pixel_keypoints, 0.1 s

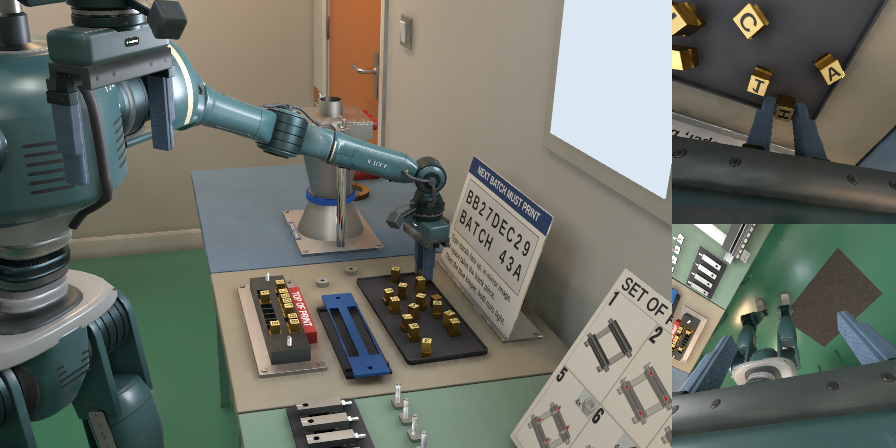R -203 -67 768, 0 93 38, -46 33 -82, 110. L 180 97 1660, -1 93 38, -39 -35 85, 21. Base. Camera 749, 0 -93 -38

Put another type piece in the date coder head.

R274201500 L589490501581565501591577501 B500500500
